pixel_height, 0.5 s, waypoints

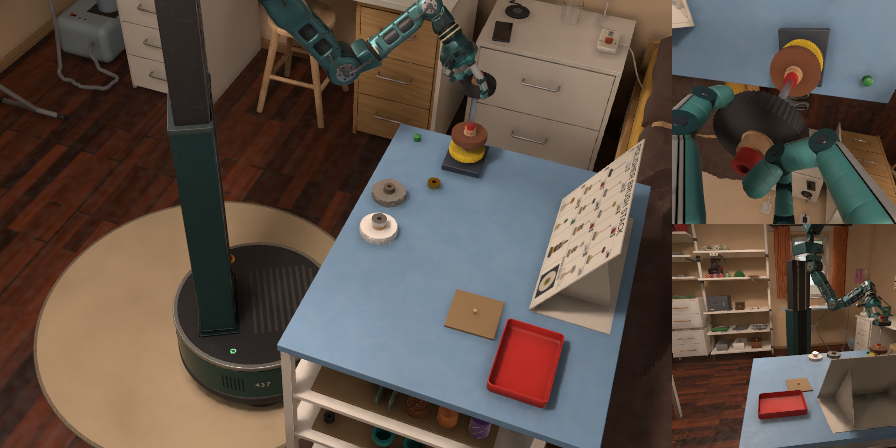R 360 1277 1810, 30 95 5, -61 15 78, 81, tips 0 -60 155, -19 -11 99, -56 32 154. Base. Camera 1545, 1 70 71, 100 -1 0

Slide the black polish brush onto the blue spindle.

R464093240500500500486t500512500i500500501m514492501 B500500500
